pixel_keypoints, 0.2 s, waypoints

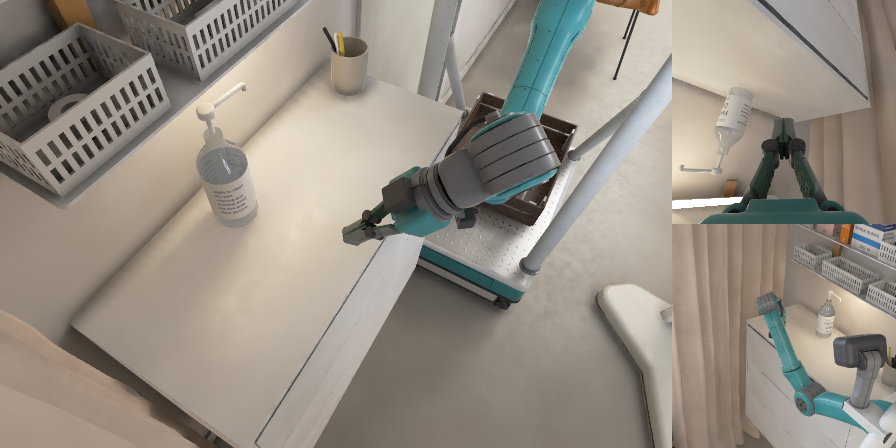R 27 14 611, -68 37 63, 12 91 -40, 0. Camera 1668, 0 -57 -82

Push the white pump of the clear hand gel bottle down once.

R573424457498457462497482458
